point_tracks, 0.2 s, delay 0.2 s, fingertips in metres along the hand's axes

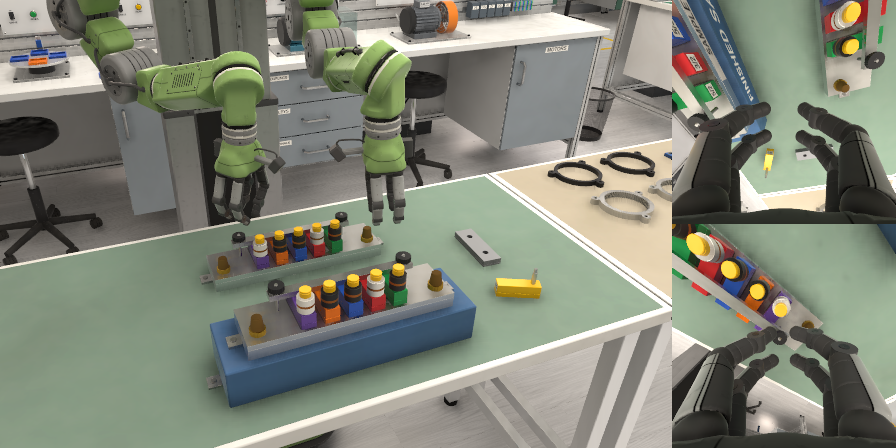R -175 -23 1077, -6 84 55, -48 46 -75, 13, tips 19 -15 146, 18 14 147, -18 14 146, -18 -14 146. L 87 -23 1029, 6 85 52, -8 -52 85, 29, tips 19 22 147, 18 -23 146, -18 -22 146, -18 23 147. Base. Camera 680, 0 -85 -52
0: (239.4, 152.8, 1.011)
1: (246.8, 206.9, 1.089)
2: (236.1, 214.8, 1.064)
3 thumb: (0.019, -0.015, 0.146)
4 index: (0.018, 0.014, 0.147)
5 middle: (-0.018, 0.014, 0.146)
6 ring: (-0.018, -0.014, 0.146)
10: (382.4, 148.2, 0.966)
11: (381.8, 203.2, 1.050)
12: (386.0, 216.9, 1.008)
13 thumb: (0.019, 0.022, 0.147)
14 index: (0.018, -0.023, 0.146)
15 middle: (-0.018, -0.022, 0.146)
16 ring: (-0.018, 0.023, 0.147)
base: (0.000, 0.000, 0.000)

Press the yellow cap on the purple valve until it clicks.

0: (210.6, 135.8, 1.006)
1: (228.5, 185.7, 1.103)
2: (199.5, 205.0, 1.039)
3 thumb: (0.019, -0.042, 0.147)
4 index: (0.018, 0.042, 0.147)
5 middle: (-0.018, 0.042, 0.146)
6 ring: (-0.018, -0.042, 0.146)
10: (381.8, 148.0, 0.966)
11: (381.4, 203.1, 1.050)
12: (385.5, 216.8, 1.008)
14 index: (0.018, -0.022, 0.146)
15 middle: (-0.018, -0.023, 0.146)
